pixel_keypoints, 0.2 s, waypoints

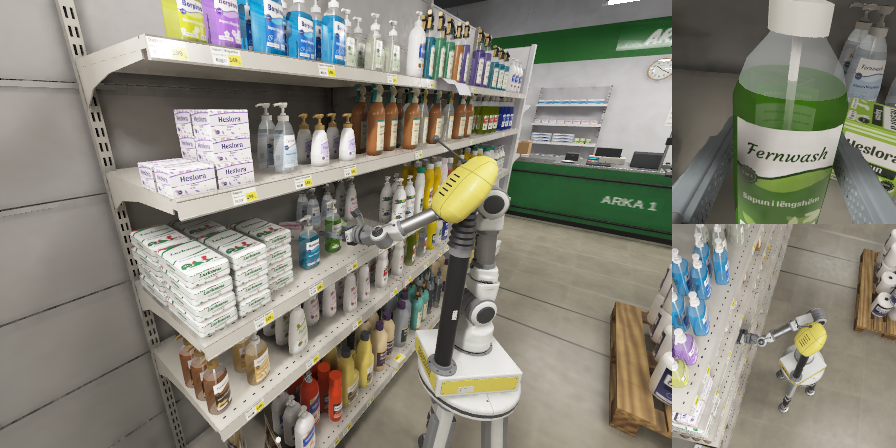R -27 25 1177, -73 -8 68, 67 -27 69, 67. Camera 1553, 0 -93 -36

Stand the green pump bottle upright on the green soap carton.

R516506494485505498499498491
